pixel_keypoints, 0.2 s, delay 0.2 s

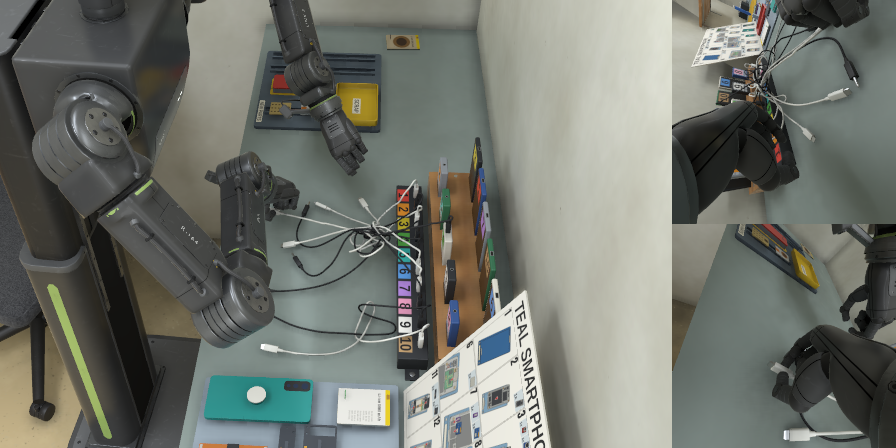R -116 -18 1549, 0 71 70, 56 -58 59, 0, tips 14 32 90, 16 46 92, 5 38 53, -9 35 47, -18 35 42. L 34 -113 1581, 46 56 69, -19 -69 70, 6, tips 14 -26 90, 15 -53 92, 5 -37 62, -9 -34 55, -18 -32 50. Base. Camera 1109, 0 -71 -71

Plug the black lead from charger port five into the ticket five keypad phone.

R422403512421476513427467513t503514491i503486490m500500500r500500500l500500500 L488355500515406501518421499t500500500i500500499m500500500r500500499l501500499 B500500500
